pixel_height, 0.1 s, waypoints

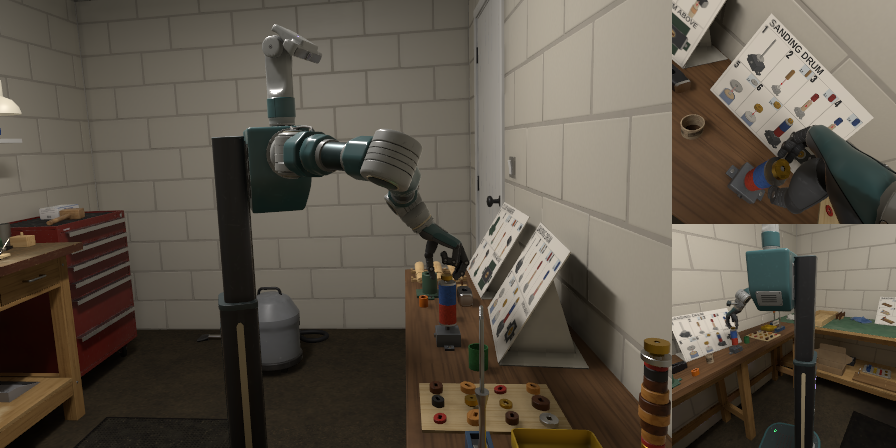R 259 334 1322, -2 100 0, 100 2 -2, 40, tips 15 19 125, 23 74 125, 6 74 125, -10 39 64, -22 40 58. Base. Camera 515, -1 14 99, 100 5 0

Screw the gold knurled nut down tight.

R444272183502434498501t500500500i500500500m500500500r500500502l501499500 B500500500
